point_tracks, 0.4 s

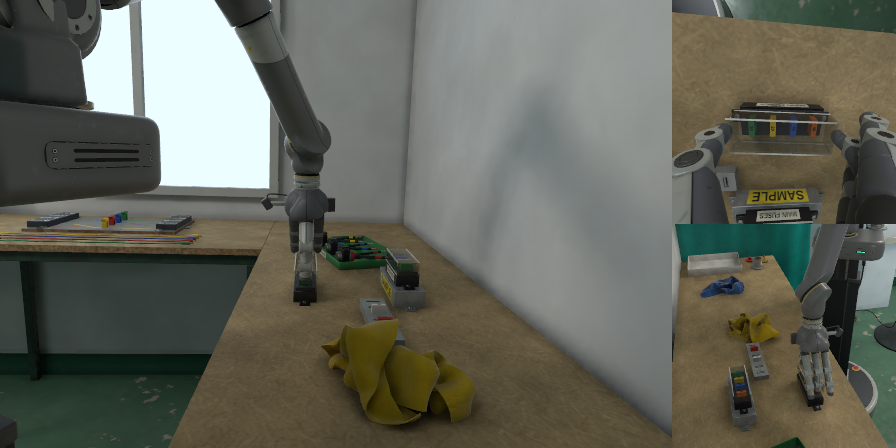R -71 86 1017, -3 97 24, -6 -24 97, 134, tips 0 -82 176, 30 105 172, 0 75 178, -30 106 172. Base. Camera 338, 3 -99 -17
0: (305.7, 209.9, 0.988)
1: (304.7, 271.0, 0.942)
2: (305.1, 249.7, 1.092)
3: (0.000, -0.082, 0.176)
4: (0.030, 0.105, 0.172)
5: (0.000, 0.075, 0.178)
6: (-0.030, 0.106, 0.172)
base: (0.000, 0.000, 0.000)

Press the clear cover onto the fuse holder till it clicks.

0: (306.4, 211.4, 0.988)
1: (305.0, 271.5, 0.950)
2: (305.5, 251.5, 1.085)
3: (0.000, -0.074, 0.178)
5: (0.000, 0.062, 0.180)
6: (-0.030, 0.109, 0.169)
